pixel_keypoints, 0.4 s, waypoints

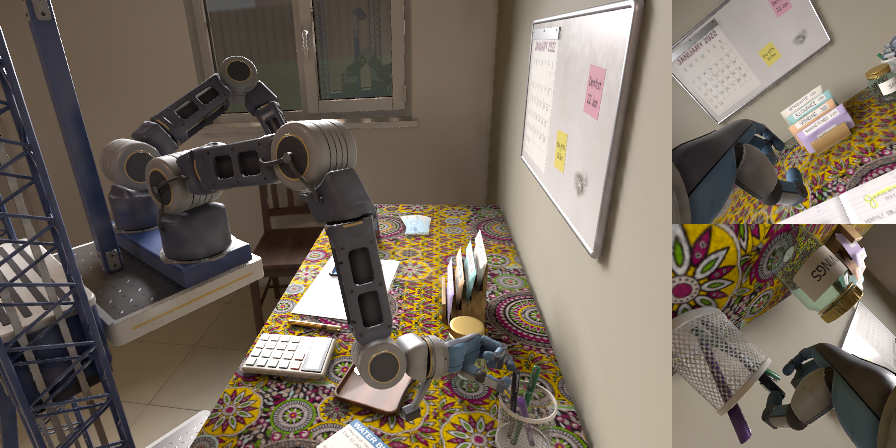R 276 235 678, 87 28 -41, 48 -31 82, 16, tips 13 19 90, 14 59 92, 6 37 61, -9 34 54. L 74 6 1140, 40 92 -1, -88 39 26, 18, tips 14 -18 90, 14 -61 91, 5 -37 62, -9 -34 55. Camera 612, -7 -93 -37

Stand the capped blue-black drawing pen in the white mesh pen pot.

R601675499674730502676712496t501501500i500500500m500500501r500500501 L509439500520507501535497499t500500500i500500500m500500499r500500499
